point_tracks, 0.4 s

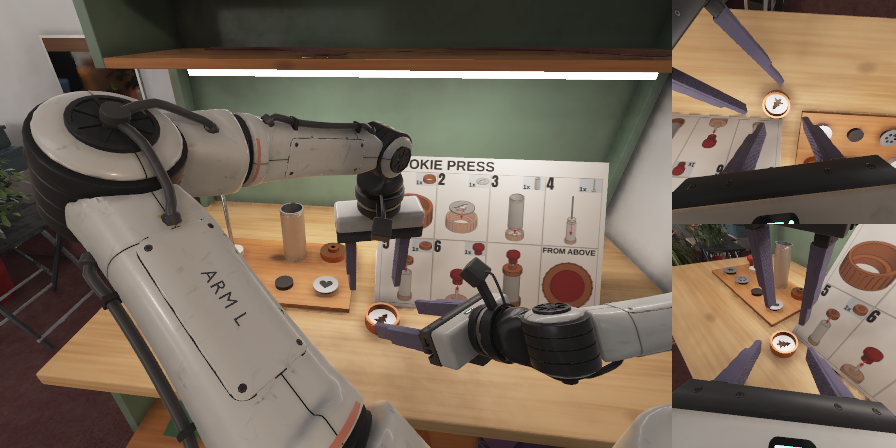R 116 162 576, -45 16 88, 83 -30 48, 83. L 69 100 604, 4 76 65, -100 8 -4, 68. Base. Camera 492, -1 -86 -51
0: (456.3, 324.9, 0.470)
1: (379.5, 331.0, 0.551)
2: (423.4, 305.0, 0.600)
10: (376.3, 228.6, 0.526)
11: (349.0, 280.4, 0.602)
12: (397.4, 276.2, 0.606)
base: (0.000, 0.000, 0.000)

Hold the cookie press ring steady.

0: (434.2, 321.6, 0.508)
1: (365.4, 327.7, 0.589)
2: (407.8, 303.5, 0.638)
10: (358.0, 219.9, 0.534)
11: (335.7, 282.7, 0.593)
12: (370.1, 250.8, 0.646)
